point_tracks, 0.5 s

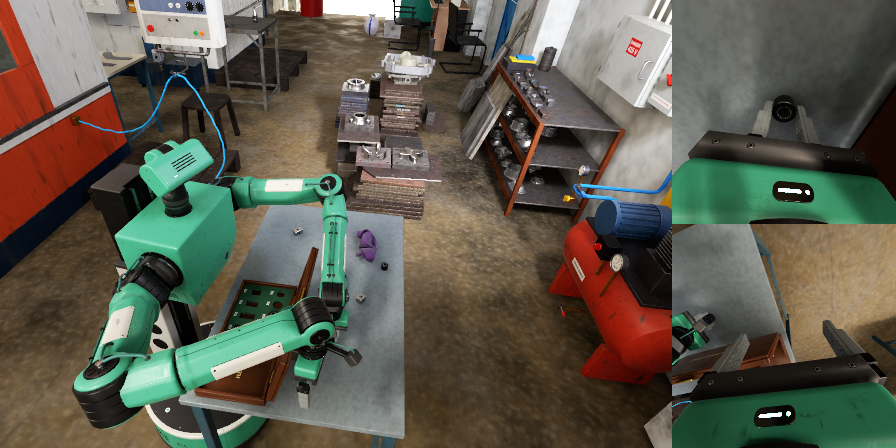R -53 351 879, -4 78 62, -24 59 -77, 110. L -20 376 1286, -4 79 62, -99 -11 8, 33. Base. Camera 1899, 4 -79 -62
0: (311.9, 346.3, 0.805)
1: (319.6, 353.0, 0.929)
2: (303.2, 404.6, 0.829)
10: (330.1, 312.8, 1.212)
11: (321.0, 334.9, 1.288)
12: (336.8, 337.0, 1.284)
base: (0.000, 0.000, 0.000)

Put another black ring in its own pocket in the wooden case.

0: (311.7, 346.0, 0.805)
1: (319.5, 352.8, 0.929)
2: (303.0, 404.3, 0.829)
10: (339.0, 290.7, 1.145)
11: (330.0, 315.9, 1.219)
12: (344.6, 317.1, 1.218)
